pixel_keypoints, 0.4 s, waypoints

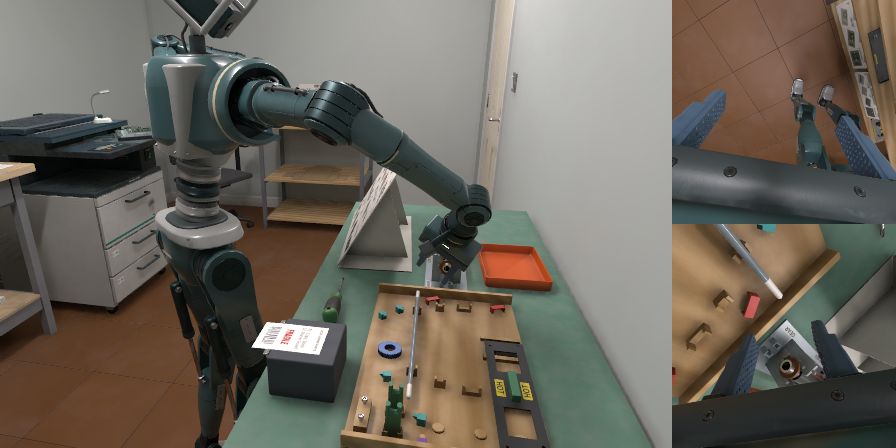R 210 97 996, -17 63 76, -76 -57 30, 54. L -265 -332 1631, 1 94 35, 62 27 -73, 110. Base. Camera 532, -1 -94 -35

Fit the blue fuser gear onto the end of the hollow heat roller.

R618541449590621421572575442 L422305500
